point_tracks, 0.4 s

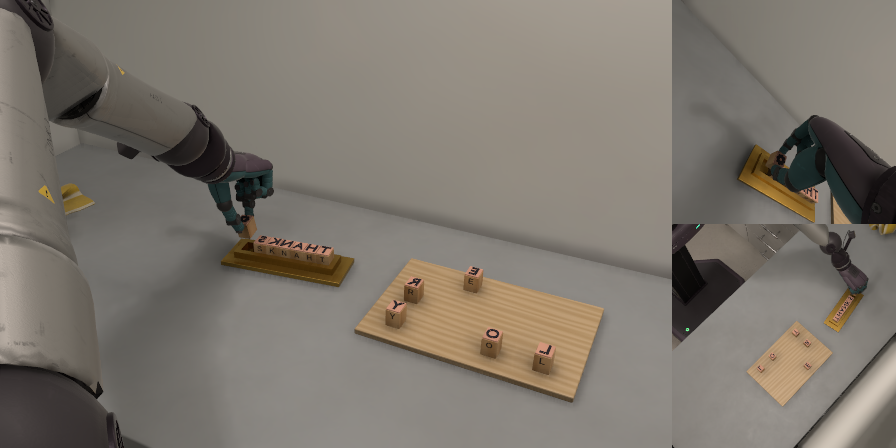R -137 -11 1054, 15 80 58, 33 -59 74, 10, tips 16 29 124, 15 62 126, 7 45 63, -10 43 56, -22 42 50. Base. Camera 589, -2 -87 -50
0: (223.8, 146.0, 0.985)
1: (238.9, 221.6, 1.043)
2: (247.3, 210.0, 1.065)
3: (0.016, 0.029, 0.124)
4: (0.015, 0.062, 0.126)
5: (0.007, 0.045, 0.063)
6: (-0.010, 0.043, 0.056)
7: (-0.022, 0.042, 0.050)
base: (0.000, 0.000, 0.000)

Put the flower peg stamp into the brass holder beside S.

0: (229.5, 156.8, 0.994)
1: (244.6, 229.4, 1.056)
2: (250.1, 221.6, 1.071)
3: (0.017, 0.038, 0.122)
4: (0.017, 0.052, 0.123)
5: (0.007, 0.045, 0.062)
6: (-0.011, 0.042, 0.056)
